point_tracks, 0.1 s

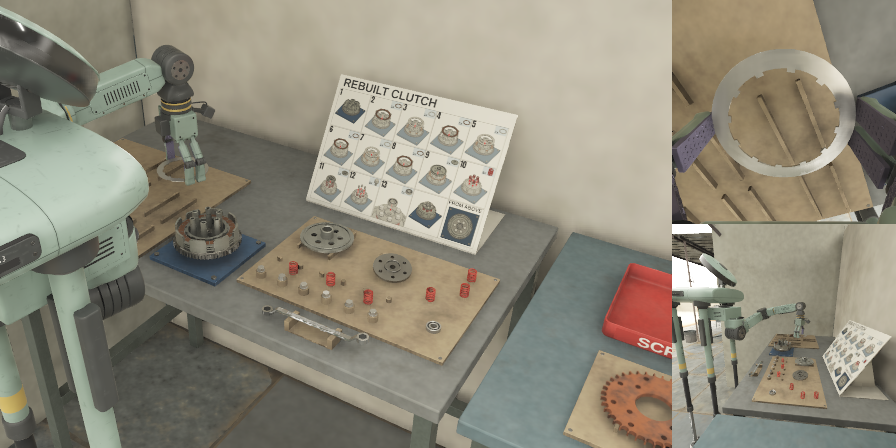R -343 -122 1634, -3 84 54, 59 45 -67, 112. Base. Camera 856, 3 -85 -53
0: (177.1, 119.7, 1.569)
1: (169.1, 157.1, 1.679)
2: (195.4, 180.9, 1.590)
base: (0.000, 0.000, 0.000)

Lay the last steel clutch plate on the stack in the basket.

0: (181.8, 124.2, 1.521)
1: (173.7, 163.3, 1.629)
2: (200.3, 187.0, 1.541)
